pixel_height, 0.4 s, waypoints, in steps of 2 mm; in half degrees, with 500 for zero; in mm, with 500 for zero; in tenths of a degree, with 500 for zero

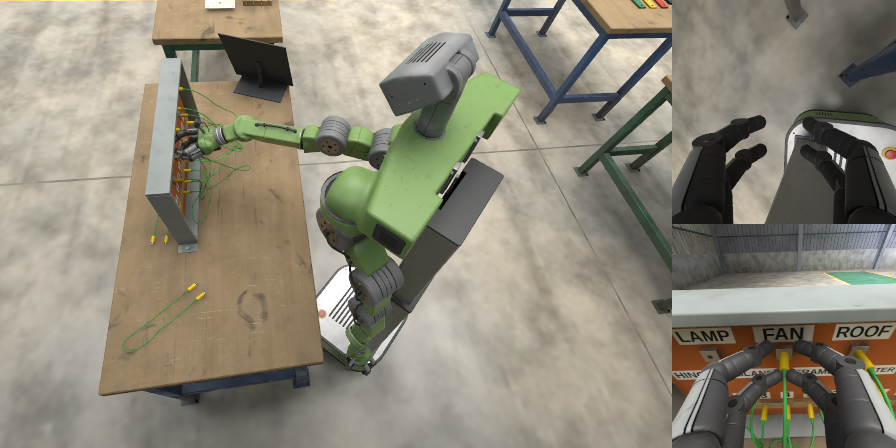R -466 998 839, -94 32 -14, -14 0 99, 22, tips 18 -19 147, 18 19 147, -18 9 145, -18 -9 145. L 225 1542 227, 15 96 -25, -78 27 57, 40, tips 18 28 147, 18 -28 147, -18 -28 147, -18 28 147. Base. Camera 2112, 7 87 49, 100 -8 0

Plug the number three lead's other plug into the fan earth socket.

R178148557500500500512t500494500i500506500m500522502r500477502 L359363285500500501501t500500500i500500500m500500500r500500500 B500500500
